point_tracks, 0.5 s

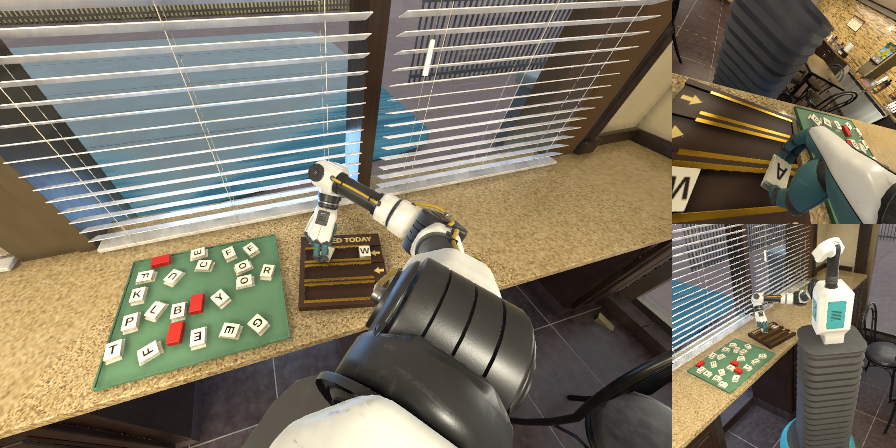R -29 80 772, 0 70 72, -36 67 -65, 36, tips 15 22 124, 23 72 125, 6 73 125, -10 43 56, -22 42 51. Base. Head -56 46. Camera 676, 0 -69 -72
0: (324.2, 221.5, 0.686)
1: (328.8, 242.9, 0.790)
2: (321.7, 256.7, 0.754)
3: (0.015, 0.022, 0.124)
4: (0.023, 0.072, 0.125)
5: (0.006, 0.073, 0.125)
6: (-0.010, 0.043, 0.056)
7: (-0.022, 0.042, 0.051)
base: (0.000, 0.000, 0.000)
head: (-0.978, 0.800)

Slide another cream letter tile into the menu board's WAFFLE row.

0: (370.6, 215.2, 0.706)
1: (366.3, 238.2, 0.806)
2: (367.2, 248.6, 0.777)
3: (0.016, 0.038, 0.120)
4: (0.023, 0.064, 0.124)
5: (0.006, 0.065, 0.123)
6: (-0.011, 0.042, 0.057)
7: (-0.021, 0.042, 0.051)
head: (-0.975, 0.800)
